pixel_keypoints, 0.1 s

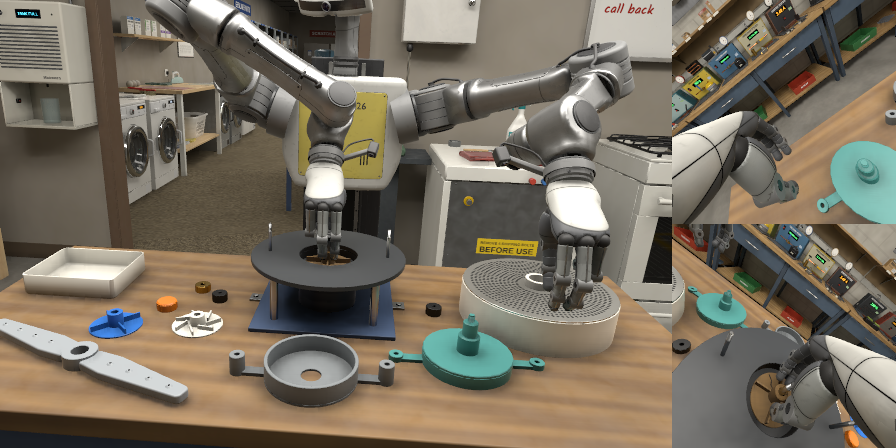R -11 42 890, -4 95 31, -6 31 -95, 32, tips 15 26 134, 25 74 135, 6 73 135, -11 43 71. L 296 90 675, -4 95 31, 6 -31 95, 38, tips 14 -23 134, 26 -78 136, 7 -78 135, -11 -43 71. Base. Camera 1245, 4 -95 -31

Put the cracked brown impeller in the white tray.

R494438501493528497492541505t501502500i500496500m500495500r500500500 L733471500t500500500i501500500m500500500r500500500 B500500500
